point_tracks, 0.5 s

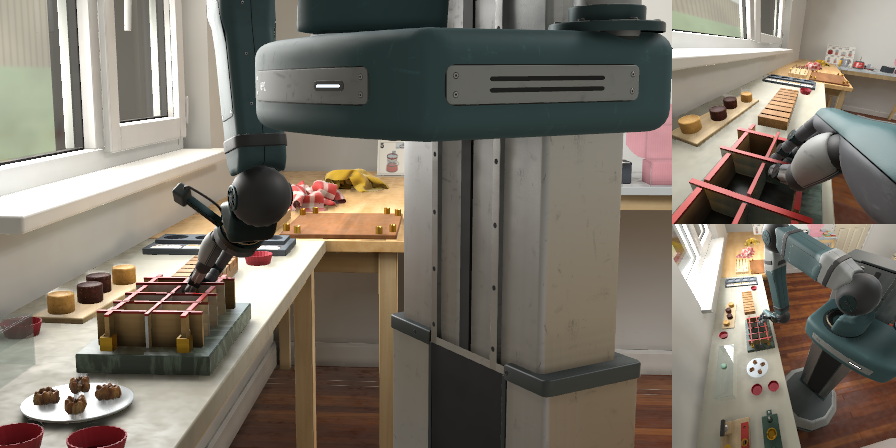R -201 88 1268, -56 77 31, 18 -25 95, 0, tips 15 38 124, 22 52 125, 5 53 125. Base. Camera 356, -1 -99 -16
0: (238.1, 219.6, 1.232)
1: (191.2, 286.7, 1.259)
2: (195.9, 282.3, 1.278)
3: (0.015, 0.038, 0.124)
4: (0.022, 0.052, 0.125)
5: (0.005, 0.053, 0.125)
base: (0.000, 0.000, 0.000)

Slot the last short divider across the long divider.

0: (238.6, 223.6, 1.233)
1: (191.7, 290.6, 1.260)
2: (196.3, 286.1, 1.279)
3: (0.016, 0.043, 0.123)
4: (0.021, 0.049, 0.124)
5: (0.005, 0.052, 0.125)
